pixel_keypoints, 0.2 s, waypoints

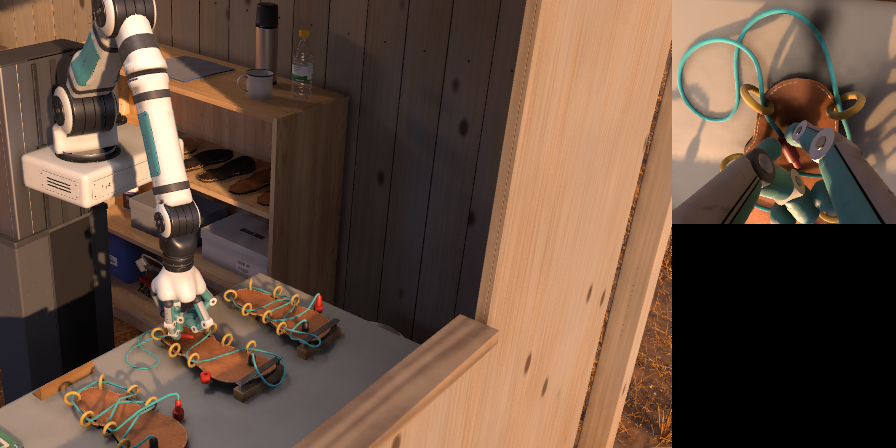R -318 215 1659, -7 90 43, 100 4 8, 37, tips 0 26 108, 13 -2 150, 16 22 108, -16 22 108, -8 -5 148. Base. Camera 975, 7 -90 -43

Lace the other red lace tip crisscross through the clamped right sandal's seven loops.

R343580500331656500357657500t500500500i494500497m500499500r500500500l507501496 B500500500
